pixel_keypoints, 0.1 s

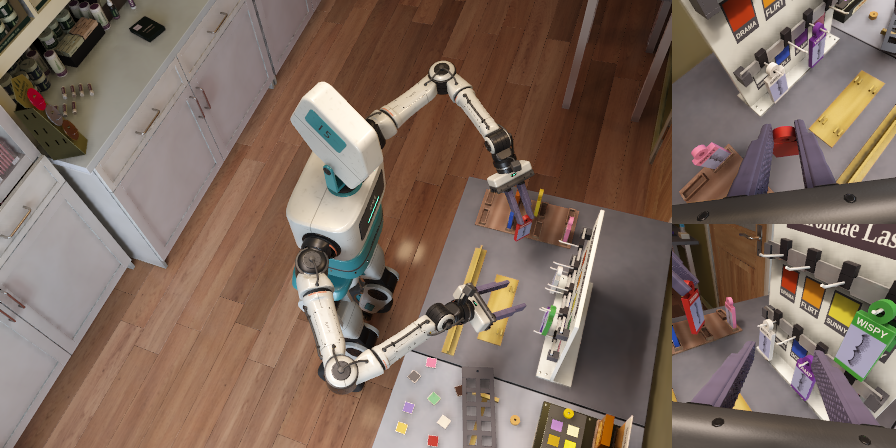R 500 203 1760, 87 -17 46, 42 74 -52, 70. L 581 -20 1910, 40 87 30, -88 46 -15, 27. Base. Camera 1897, -13 -54 -83

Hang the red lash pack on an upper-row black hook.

R642623502660586505681621507 L673446495677503495689496493 B500500500
